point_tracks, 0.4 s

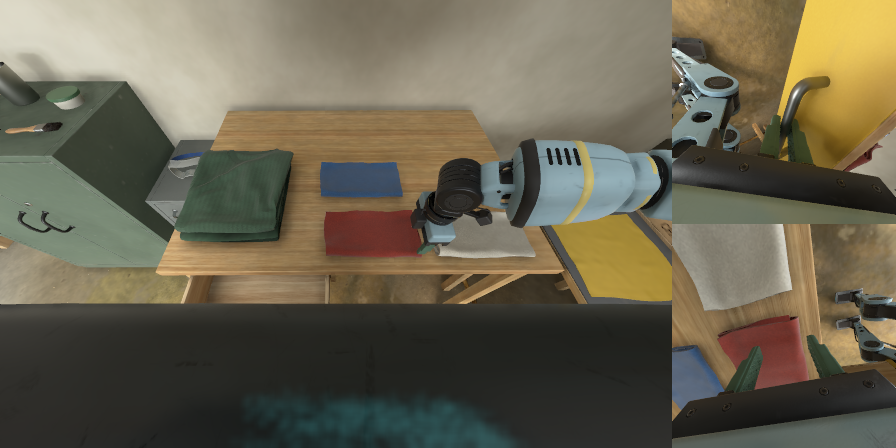R 212 34 569, 0 47 88, 1 88 -47, 62. L -210 416 529, 25 -13 96, -1 -99 -13, 12. Base. Head 0 57. Camera 1353, 0 -54 -84
0: (437.6, 211.7, 0.463)
1: (415.6, 222.0, 0.588)
2: (421.7, 251.5, 0.549)
10: (205.2, 456.1, 0.414)
11: (245.8, 393.0, 0.527)
12: (246.6, 405.0, 0.531)
base: (0.000, 0.000, 0.000)
head: (0.001, 1.001)

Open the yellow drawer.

0: (437.4, 211.7, 0.463)
1: (415.5, 222.0, 0.588)
2: (421.6, 251.5, 0.549)
10: (202.7, 461.6, 0.411)
11: (244.1, 399.4, 0.525)
12: (244.6, 407.1, 0.527)
